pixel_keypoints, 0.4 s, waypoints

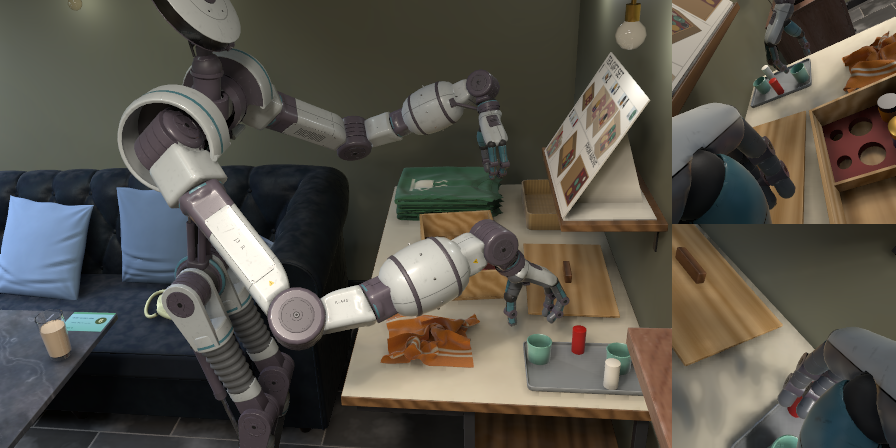R 453 211 1563, 5 90 44, 97 -15 18, 68, tips 21 14 153, 30 102 155, 5 102 154. L 459 -160 1987, 9 89 44, -20 -42 89, 30, tips 21 -33 153, 30 -83 155, 6 -83 155. Base. Camera 1025, -9 -89 -44

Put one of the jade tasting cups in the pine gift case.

R704579483683652485722641482t500500500i500500500m500500500 L653360500650413500656422500t500500500i500500500m500500500 B499500500
